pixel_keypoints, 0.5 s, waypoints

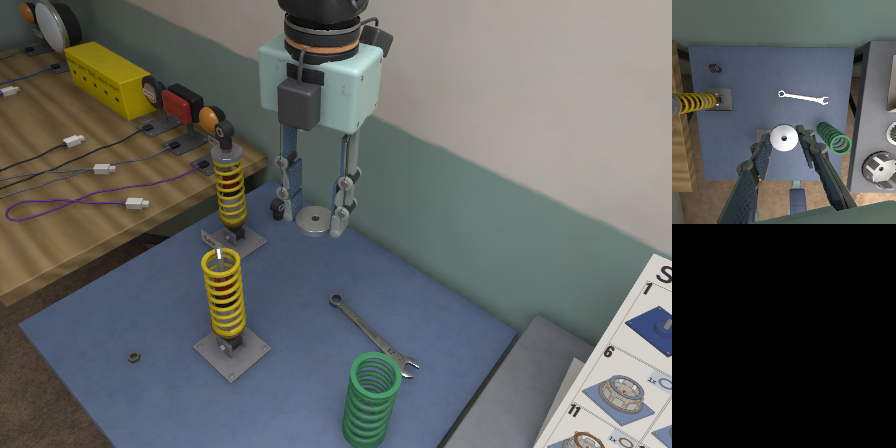R -22 -17 530, -5 74 67, 90 32 -28, 43. Base. Camera 569, 6 -74 -66

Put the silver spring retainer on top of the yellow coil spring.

R386310407368465406424474438 B500500500
